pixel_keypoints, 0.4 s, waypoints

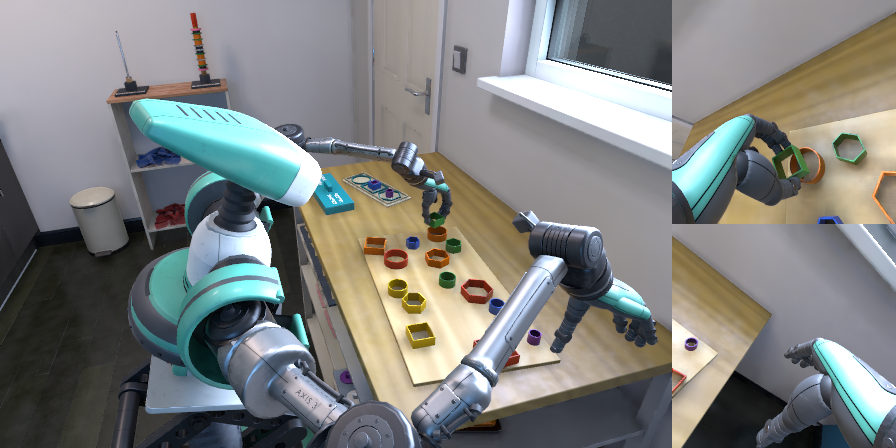R 383 169 679, 5 86 50, 97 -16 19, 96, tips 15 -12 123, 21 106 124, 4 106 125, -13 107 122, -28 104 102. L 275 -21 1261, 5 87 49, -83 31 -47, 37, tips 15 -21 125, 23 -74 126, 6 -72 125, -10 -40 64, -21 -39 58. Base. Camera 696, -5 -87 -50

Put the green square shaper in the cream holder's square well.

R774570500719679500786655500 L570399598564458598574452590t500497500i500500500m500502500r500500500l500500500 B500500500
